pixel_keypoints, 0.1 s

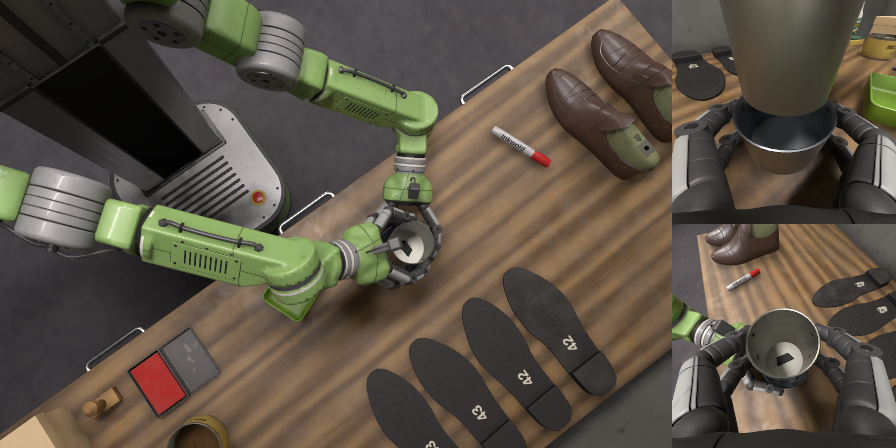R 124 35 921, 73 -12 68, 27 95 -13, 61, tips 19 -40 146, 18 38 146, -18 39 146, -18 -40 146. L 128 49 1055, -7 98 17, -100 -7 1, 91, tips 18 55 146, 18 -53 146, -18 -51 146, -18 51 146. Camera 1887, 0 -13 -99

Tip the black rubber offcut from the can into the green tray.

R521546501565501499576558501t500510498i500485498m500484498r500516497 L570445500540533500589540500t500489500i500517500m500516500r500484500
